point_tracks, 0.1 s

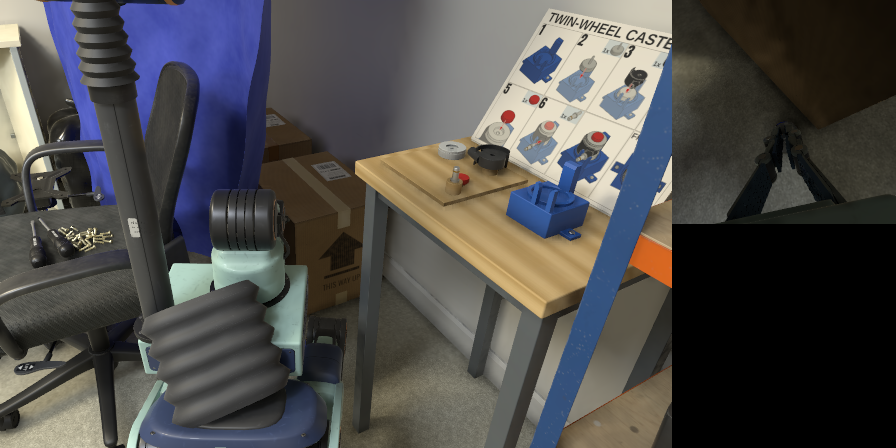R -198 298 1801, -4 52 85, 100 0 4, 6. Base. Camera 1250, 2 -85 -52
0: (276.6, 294.0, 1.699)
1: (274.9, 307.7, 1.801)
2: (282.5, 307.6, 1.802)
base: (0.000, 0.000, 0.000)

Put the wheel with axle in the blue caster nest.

0: (276.0, 288.6, 1.674)
1: (275.1, 302.8, 1.776)
2: (281.0, 302.8, 1.777)
